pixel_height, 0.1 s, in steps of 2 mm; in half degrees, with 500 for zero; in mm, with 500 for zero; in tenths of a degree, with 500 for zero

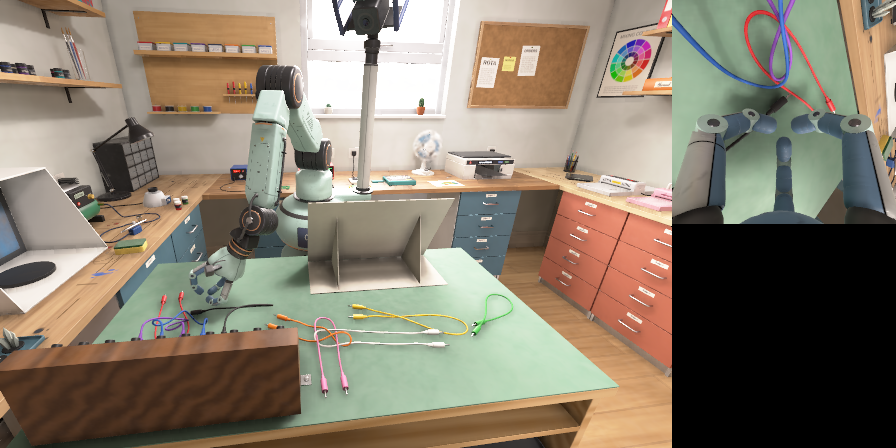R -337 473 660, -60 79 -14, -60 -32 74, 19, tips 0 -18 132, 15 9 132, -16 9 132. Base. Camera 1339, 0 38 93, 100 -1 0

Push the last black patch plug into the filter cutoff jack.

R204296432499500500499t500500500i500500500m500500500 B500500500
